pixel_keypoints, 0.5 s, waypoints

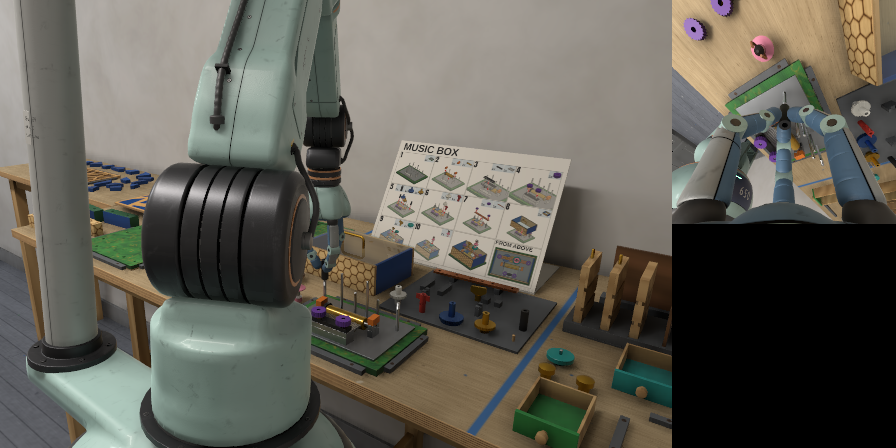R -22 71 971, -1 95 30, 99 4 -12, 9, tips 0 -12 147, 11 7 147, -11 6 147. Base. Camera 466, 1 -95 -30

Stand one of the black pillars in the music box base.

R488467502482559501493560502t500505498i494496496m506497496 B500500500
